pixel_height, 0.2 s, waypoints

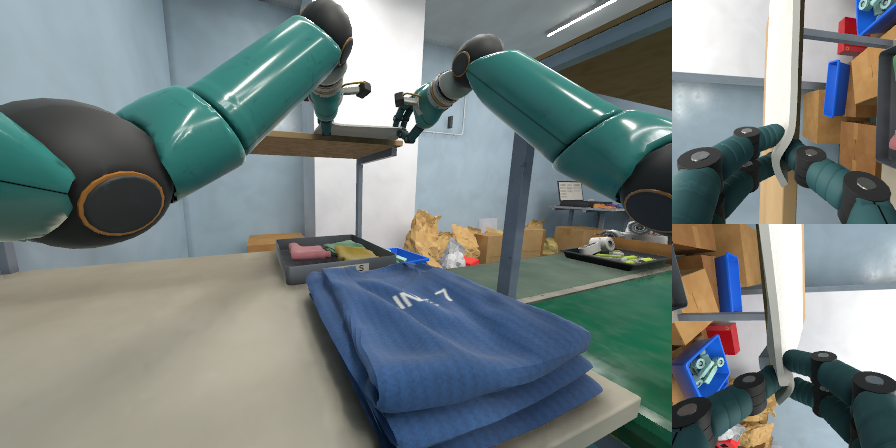R 169 -158 618, -25 19 95, -5 -98 19, 0, tips 0 -8 143, 12 7 145, -12 9 145. L -24 -156 557, -4 18 98, 5 98 -18, 0, tips 0 6 147, 12 -7 148, -12 -7 148. Base. Head -6 9. Camera 235, 0 15 99, 100 0 0

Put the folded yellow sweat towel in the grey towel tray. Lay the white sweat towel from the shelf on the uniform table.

R404124400499500499500t500509496i500494498m500490496 L327116399499500499501t500482491i500514494m500515493 B500500500
